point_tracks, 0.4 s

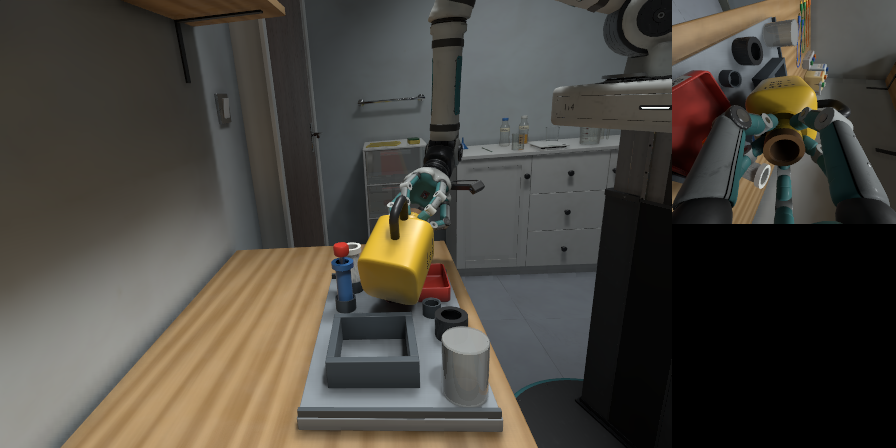R 149 -3 766, -41 65 -64, -87 -50 5, 37, tips 0 -26 145, 24 -8 145, 16 21 146, -16 22 146, -25 -8 145. Camera 415, -9 -95 -30
0: (428.3, 184.7, 0.843)
1: (425.1, 228.7, 0.765)
2: (399.3, 214.0, 0.768)
3: (0.000, -0.026, 0.145)
4: (0.024, -0.008, 0.145)
5: (0.016, 0.021, 0.146)
6: (-0.016, 0.022, 0.146)
7: (-0.025, -0.008, 0.145)

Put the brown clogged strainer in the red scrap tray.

0: (412.4, 173.6, 0.820)
1: (418.3, 217.1, 0.739)
2: (397.3, 209.3, 0.736)
3: (0.000, 0.001, 0.130)
4: (-0.008, 0.003, 0.123)
5: (-0.007, -0.006, 0.122)
6: (0.007, -0.009, 0.120)
7: (0.009, 0.002, 0.122)
